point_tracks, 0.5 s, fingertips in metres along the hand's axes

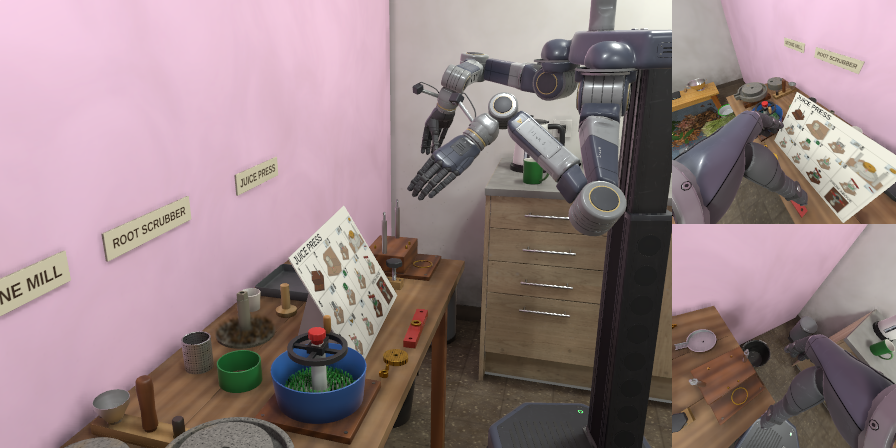R 291 -228 1851, -11 99 11, -13 -13 98, 96, tips 15 -12 123, 21 106 124, 4 106 125, -13 107 122, -28 104 102. L 212 -96 1404, -42 69 59, 62 -25 74, 96, tips 15 12 123, 21 -106 124, 4 -106 125, -13 -107 122, -28 -104 102. Base. Camera 725, -4 -95 -30
0: (434.3, 110.0, 1.837)
1: (434.7, 149.4, 1.794)
2: (423.9, 149.1, 1.908)
3 thumb: (0.015, -0.012, 0.123)
4 index: (0.021, 0.106, 0.124)
5 middle: (0.004, 0.106, 0.125)
6 ring: (-0.013, 0.107, 0.122)
7 little: (-0.028, 0.104, 0.102)
10: (453.2, 142.9, 1.333)
11: (437.9, 177.3, 1.447)
12: (412.6, 187.3, 1.361)
13 thumb: (0.015, 0.012, 0.123)
14 index: (0.021, -0.106, 0.124)
15 middle: (0.004, -0.106, 0.125)
16 ring: (-0.013, -0.107, 0.122)
17 little: (-0.028, -0.104, 0.102)
base: (0.000, 0.000, 0.000)

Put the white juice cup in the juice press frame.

0: (434.0, 110.1, 1.837)
1: (434.5, 149.5, 1.794)
2: (423.7, 149.2, 1.908)
10: (452.9, 143.0, 1.333)
11: (437.6, 177.4, 1.447)
12: (412.3, 187.5, 1.361)
base: (0.111, 0.116, -0.183)
